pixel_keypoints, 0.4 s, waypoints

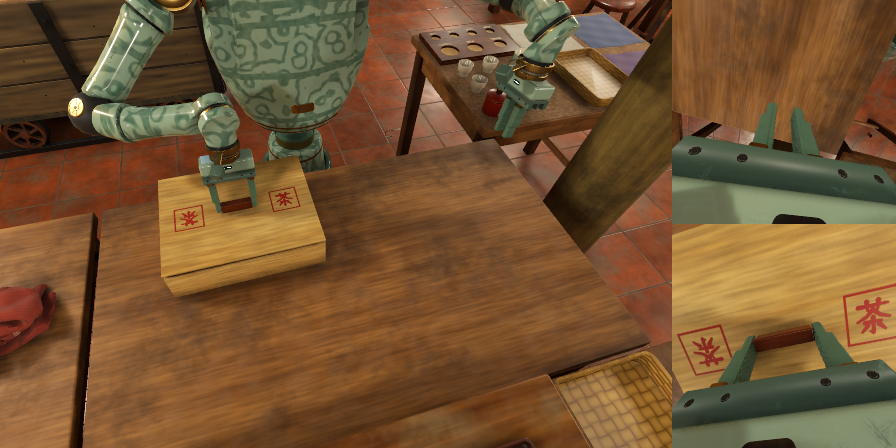R -229 -48 906, 4 78 62, -96 20 -20, 70. L 374 -212 874, -13 72 68, -29 -68 67, 20. Base. Camera 813, 3 -60 -80

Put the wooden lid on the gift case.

R389399502417463501382473503 L691278500 B500500500
